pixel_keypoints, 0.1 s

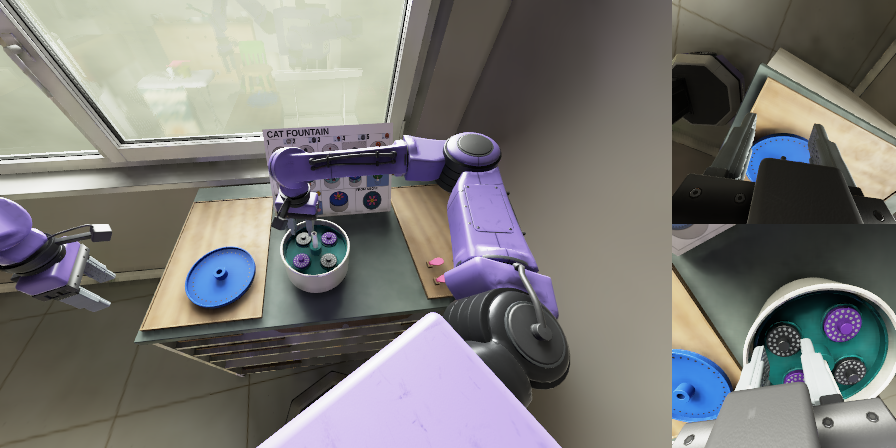R -93 15 620, 0 62 78, 99 8 -6, 36. L -491 138 468, 0 65 76, -42 -69 59, 58. Base. Head -32 50. Camera 612, 0 -64 -77

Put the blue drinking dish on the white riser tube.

R463421401457473424481482408 L281537641323559612316602619 B500500500 E500500
